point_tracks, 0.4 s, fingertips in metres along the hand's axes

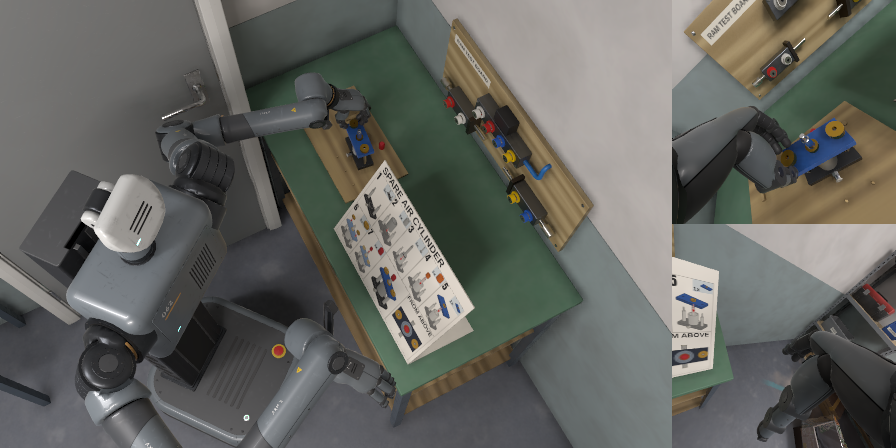R 58 319 1442, 4 40 91, 91 36 -20, 96, tips 17 -13 122, 29 106 124, 6 107 125, -18 107 121. L 47 -282 1907, 4 41 91, -92 37 -12, 29, tips 17 -24 123, 26 -70 125, 6 -70 125, -13 -40 67. Camera 1745, -4 -40 -91
0: (362.8, 363.2, 1.333)
1: (337.5, 364.6, 1.454)
2: (388.5, 387.0, 1.431)
3 thumb: (0.017, -0.013, 0.122)
4 index: (0.029, 0.106, 0.124)
5 middle: (0.006, 0.107, 0.125)
6 ring: (-0.018, 0.107, 0.121)
10: (351.1, 95.9, 1.797)
11: (343.8, 124.0, 1.904)
12: (360.1, 117.7, 1.910)
13 thumb: (0.017, -0.024, 0.123)
14 index: (0.026, -0.070, 0.125)
15 middle: (0.006, -0.070, 0.125)
16 ring: (-0.013, -0.040, 0.067)

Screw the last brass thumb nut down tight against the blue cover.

0: (362.6, 363.1, 1.333)
1: (337.4, 364.5, 1.454)
2: (388.4, 386.9, 1.431)
10: (351.4, 95.9, 1.799)
11: (344.3, 123.8, 1.905)
12: (360.3, 117.6, 1.911)
14 index: (0.026, -0.069, 0.125)
15 middle: (0.006, -0.069, 0.125)
